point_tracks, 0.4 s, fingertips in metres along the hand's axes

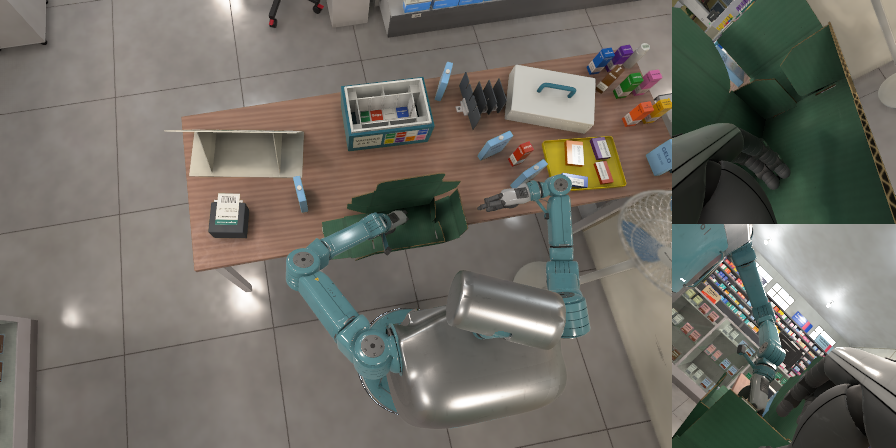R 488 -51 1419, -64 32 70, -75 -7 -65, 20, tips 15 22 124, 15 71 125, 6 43 74. L 204 13 1548, 0 29 96, -78 60 -18, 70, tips 16 0 124, 21 -86 125, 4 -84 124. Base. Camera 2278, 0 -30 -96
0: (519.1, 194.0, 1.334)
1: (487.9, 208.0, 1.432)
2: (481.4, 206.8, 1.405)
3 thumb: (0.015, 0.022, 0.124)
4 index: (0.015, 0.071, 0.125)
5 middle: (0.006, 0.043, 0.074)
10: (397.0, 216.5, 1.433)
11: (382.9, 234.4, 1.540)
12: (402.1, 219.3, 1.556)
13 thumb: (0.016, 0.000, 0.124)
14 index: (0.021, -0.086, 0.125)
15 middle: (0.004, -0.084, 0.124)
base: (0.000, 0.000, 0.000)

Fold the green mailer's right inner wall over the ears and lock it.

0: (507.3, 200.1, 1.384)
1: (477.9, 213.3, 1.481)
2: (471.4, 212.2, 1.455)
4 index: (0.015, 0.071, 0.126)
5 middle: (0.006, 0.043, 0.075)
10: (395.5, 218.8, 1.451)
11: (381.6, 236.5, 1.557)
12: (400.3, 221.8, 1.573)
13 thumb: (0.015, -0.005, 0.125)
14 index: (0.021, -0.088, 0.125)
15 middle: (0.004, -0.088, 0.125)
